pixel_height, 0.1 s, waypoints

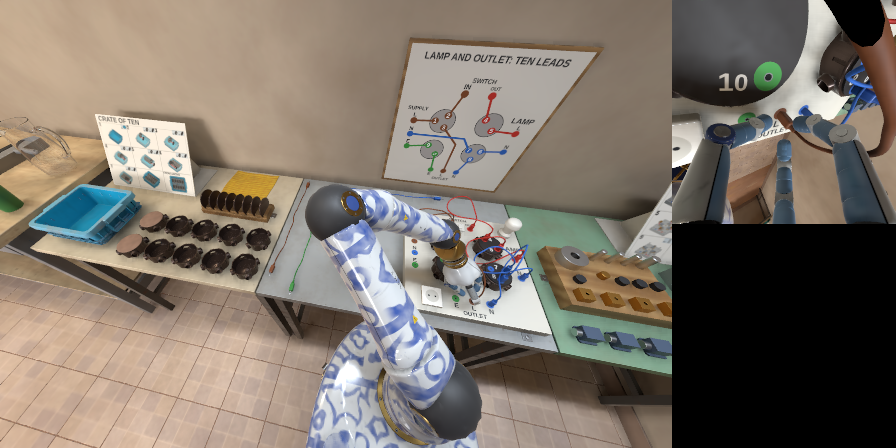R 398 644 251, 54 79 -28, 71 -61 -36, 27, tips 0 -24 148, 18 10 146, -18 11 147. Base. Head 12 52. Camera 716, 0 78 62, 100 0 0

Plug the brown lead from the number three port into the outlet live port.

R468283111500500500497t500504499i500500500m501500500 B500500500
